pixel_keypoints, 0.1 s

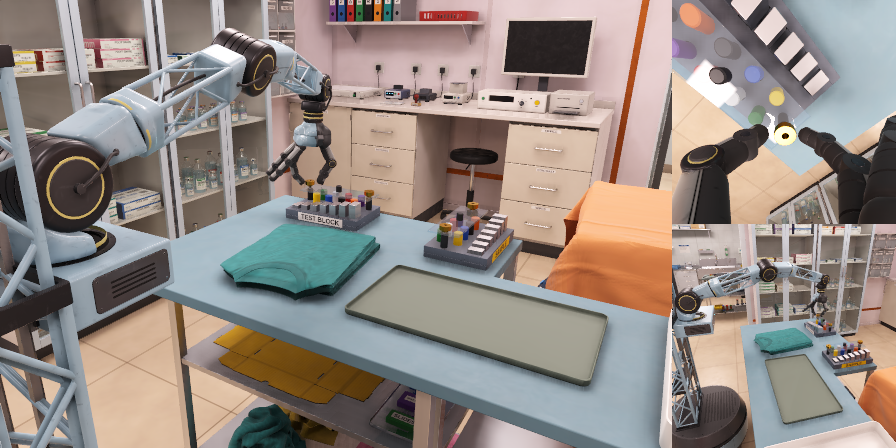R -79 -144 1675, -6 94 34, -97 3 -24, 37, tips 0 -32 175, 30 123 159, 0 29 178, -30 125 157. Base. Camera 537, 0 -94 -34

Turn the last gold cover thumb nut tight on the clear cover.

R475373502482429508465432493t500500500i500503498m500500500r500500500 B500500500
